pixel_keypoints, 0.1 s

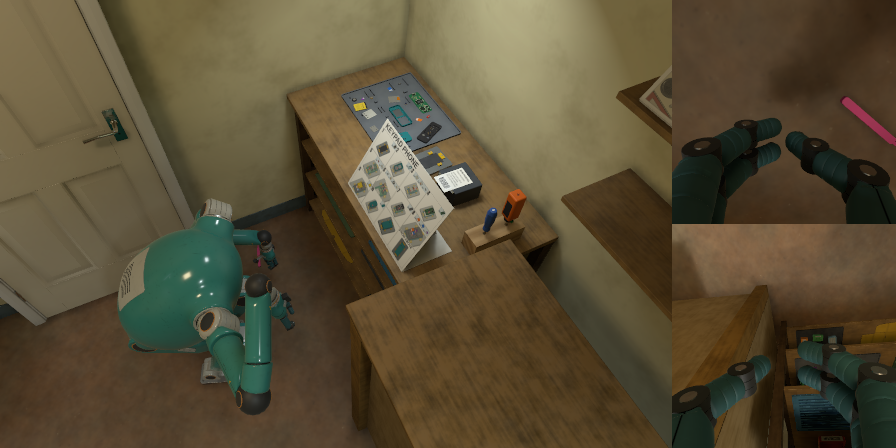R -144 291 1567, 29 52 81, -34 -73 59, 22, tips 0 -20 145, 12 19 146, -12 19 147. L -329 199 2509, 1 58 81, -69 -58 42, 3, tips 0 10 144, 12 -10 145, -12 -10 145. Base. Camera 2275, -3 -58 -82

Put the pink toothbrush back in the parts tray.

R438616500455649498451628502t500500500i500499500m500500500 L427535513428552513434556512t500503502i500498501m500498501 B500500500
